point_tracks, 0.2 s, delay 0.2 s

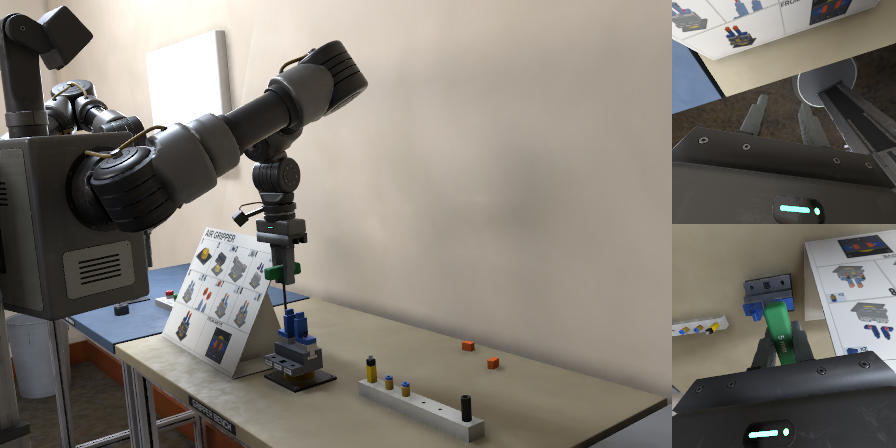R -104 109 1420, 7 99 14, -65 -6 76, 21. L -426 90 1559, 7 99 14, 9 13 -99, 44. Base. Camera 500, -7 -99 -14
0: (279.0, 218.2, 1.403)
1: (289.8, 277.8, 1.405)
2: (277.7, 275.3, 1.436)
10: (138.5, 209.9, 1.543)
11: (141.6, 265.9, 1.528)
12: (146.8, 260.6, 1.591)
base: (0.000, 0.000, 0.000)

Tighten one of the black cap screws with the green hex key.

0: (279.5, 219.0, 1.400)
1: (282.7, 278.6, 1.408)
2: (285.9, 276.3, 1.427)
10: (138.6, 210.0, 1.543)
11: (141.7, 265.9, 1.528)
12: (146.8, 260.6, 1.591)
